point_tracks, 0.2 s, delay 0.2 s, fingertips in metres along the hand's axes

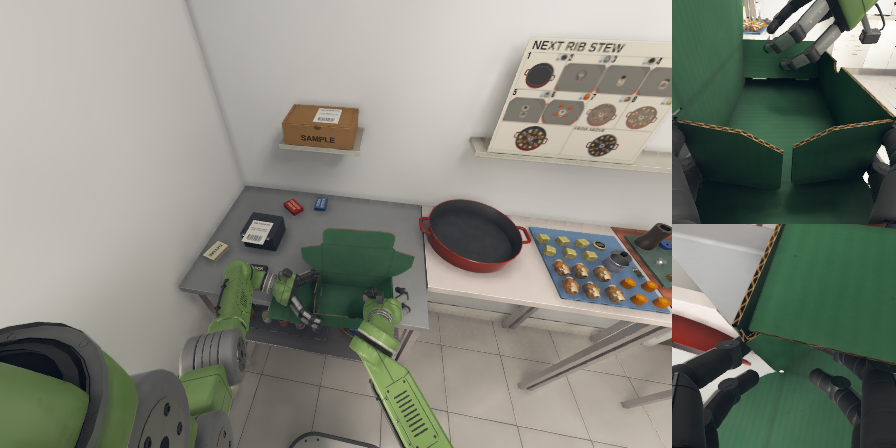R 144 206 743, 28 -10 95, -95 9 29, 46, tips 19 -31 147, 18 31 146, -18 31 146, -18 -31 147. L -37 220 784, 96 28 8, -15 71 -69, 126, tips 18 78 143, 18 -76 143, -18 -75 144, -18 78 143. Base. Camera 749, 0 -69 -72
0: (381.1, 314.1, 0.629)
1: (397.9, 295.7, 0.734)
2: (374.4, 295.9, 0.753)
3 thumb: (0.019, -0.031, 0.147)
4 index: (0.018, 0.031, 0.146)
5 middle: (-0.018, 0.031, 0.146)
6 ring: (-0.018, -0.031, 0.147)
10: (283.7, 286.3, 0.774)
11: (318.1, 320.4, 0.733)
12: (326.9, 276.0, 0.834)
13 thumb: (0.018, 0.078, 0.143)
14 index: (0.018, -0.076, 0.143)
15 middle: (-0.018, -0.075, 0.144)
16 ring: (-0.018, 0.078, 0.143)
base: (0.000, 0.000, 0.000)

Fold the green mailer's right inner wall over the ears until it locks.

0: (382.4, 312.9, 0.631)
1: (398.1, 294.4, 0.737)
2: (374.9, 295.1, 0.755)
10: (283.6, 286.5, 0.774)
11: (318.0, 320.5, 0.734)
12: (326.8, 276.1, 0.834)
13 thumb: (0.018, 0.079, 0.143)
14 index: (0.018, -0.077, 0.144)
15 middle: (-0.018, -0.076, 0.145)
16 ring: (-0.018, 0.079, 0.143)
